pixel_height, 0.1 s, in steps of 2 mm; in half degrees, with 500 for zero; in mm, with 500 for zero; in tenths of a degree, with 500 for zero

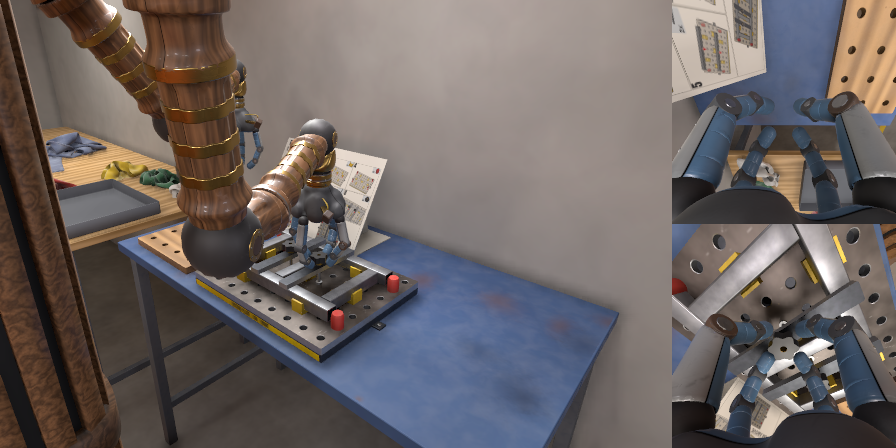R -36 492 952, 0 100 0, -84 0 54, 47, tips 0 -33 179, 33 0 179, 0 33 179, -33 0 178. L -308 397 1414, 0 100 0, 5 0 -100, 42, tips 0 31 179, 31 0 179, 0 -30 179, -31 0 179. Base. Camera 1454, 0 39 92, 100 -1 0

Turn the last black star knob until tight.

R317255481501454500501t500500500i500500500m500501500r499500500 L239163528500500500501t500500500i500500500m500500500r500500500 B500500500
